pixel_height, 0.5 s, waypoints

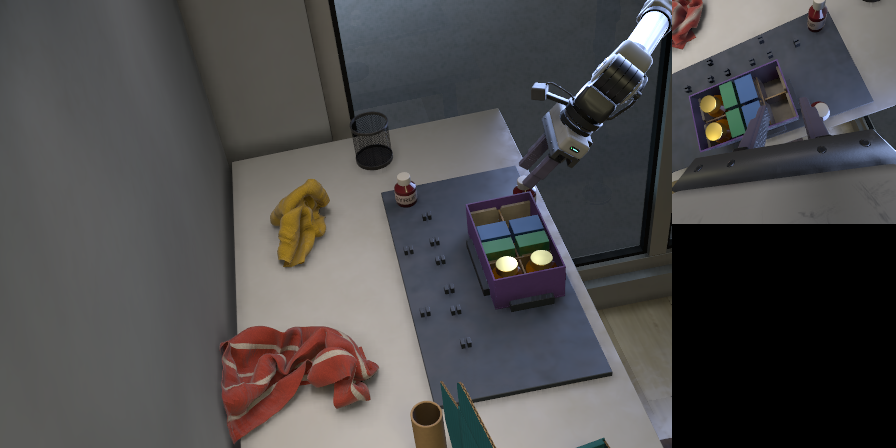R 191 950 1165, -63 77 3, 4 0 100, 43. Base. Camera 1094, -11 65 75, 99 16 0

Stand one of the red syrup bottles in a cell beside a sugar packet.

R523162117500509497500 B500500500
